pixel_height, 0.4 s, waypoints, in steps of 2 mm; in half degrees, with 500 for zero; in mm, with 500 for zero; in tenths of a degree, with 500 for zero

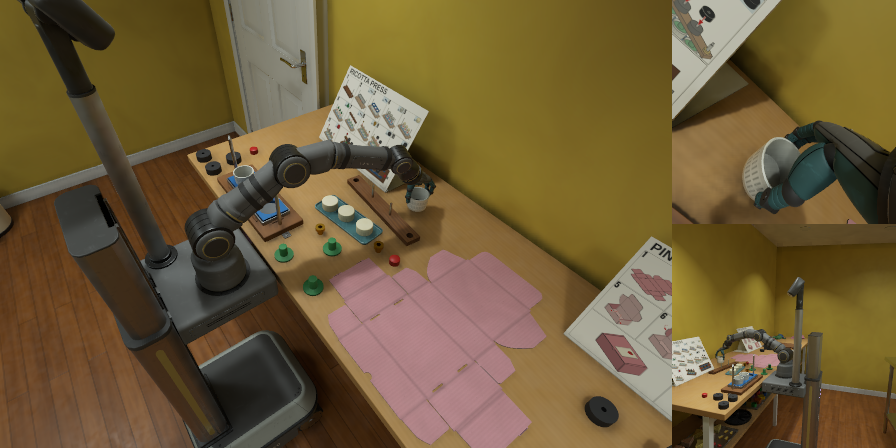R 258 837 963, 0 100 0, 88 0 47, 60, tips 13 3 105, 20 76 106, 5 76 105. Base. Camera 1780, 0 71 71, 100 0 0

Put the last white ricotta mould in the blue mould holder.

R387182496500500500485t500508500i500496500m500495499 B500500500
